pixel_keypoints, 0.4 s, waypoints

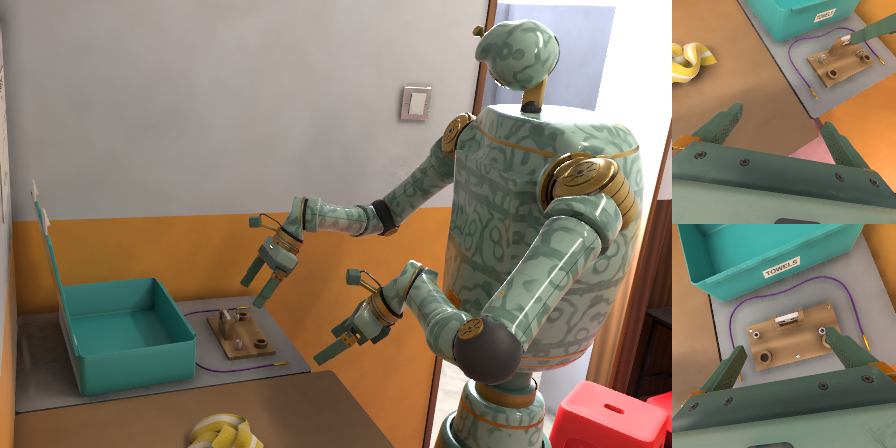R -185 149 1457, -57 82 5, -35 -29 89, 110. L -11 229 1257, -74 57 37, 26 -26 93, 110. Base. Camera 695, 9 -95 -29

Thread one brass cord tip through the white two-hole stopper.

R447533500 L541628500 B542497443
